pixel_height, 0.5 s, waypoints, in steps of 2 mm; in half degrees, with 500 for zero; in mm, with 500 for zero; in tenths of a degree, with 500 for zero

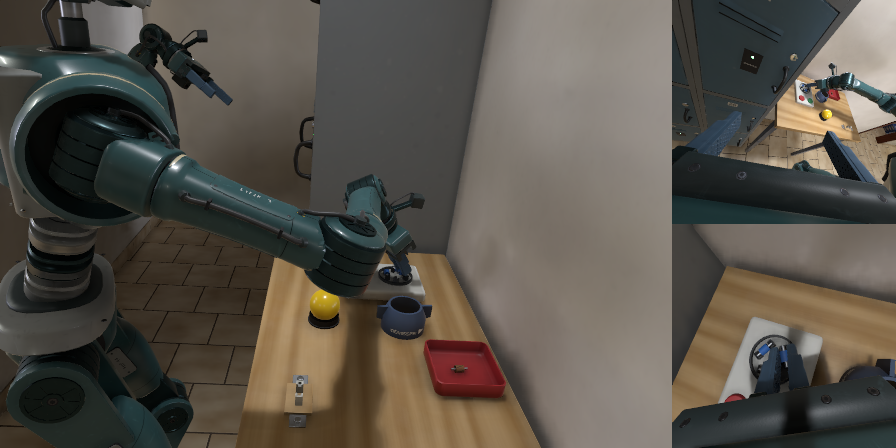R 172 467 878, 47 84 28, 52 -1 -86, 11. L -274 196 1193, 78 55 -28, -13 -29 -95, 110. Base. Camera 1386, 3 40 92, 100 -7 0

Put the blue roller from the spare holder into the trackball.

R401269456499499500498 L218094596 B500500500
